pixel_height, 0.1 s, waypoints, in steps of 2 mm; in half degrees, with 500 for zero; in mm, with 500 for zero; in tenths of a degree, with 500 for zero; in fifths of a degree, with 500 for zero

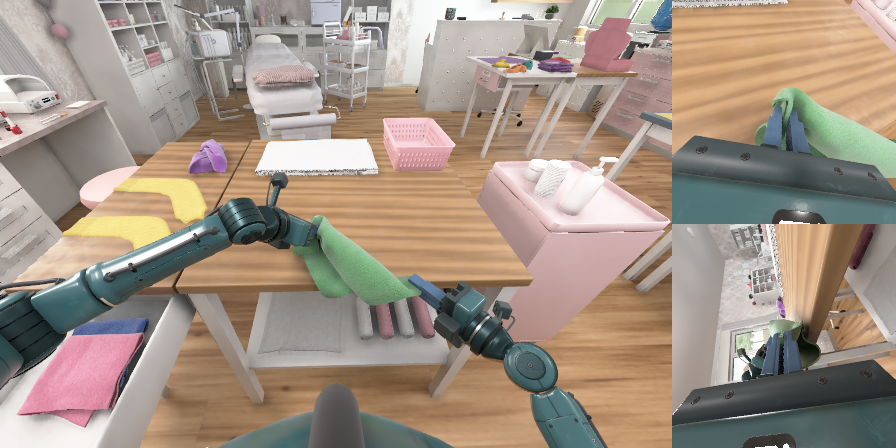R 158 431 330, -59 9 80, 10 99 -4, 3. L -59 407 467, 44 63 64, 83 -2 -56, 8. Base. Head 0 40. Camera 1280, 0 64 77, 100 0 0

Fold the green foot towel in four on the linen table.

R413282424499501499497 L310229430499498501497 B500500500 E498500
